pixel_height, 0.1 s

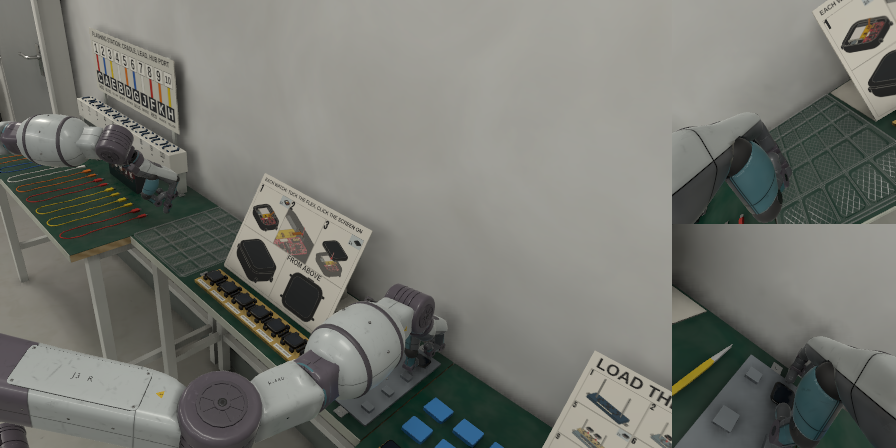R 270 851 894, 5 100 -4, 70 -1 72, 22, tips 24 29 133, 25 88 136, 8 54 92. L -466 751 1380, 0 100 0, -71 0 -71, 0, tips 30 -54 100, 26 -60 154, 8 -54 93. Base. Camera 868, 4 49 87, 100 -8 0

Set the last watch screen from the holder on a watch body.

R421361011500500500501t500500500i500500500m500500500 L164207117500500500500t500500500i501500500m500500500 B500500500
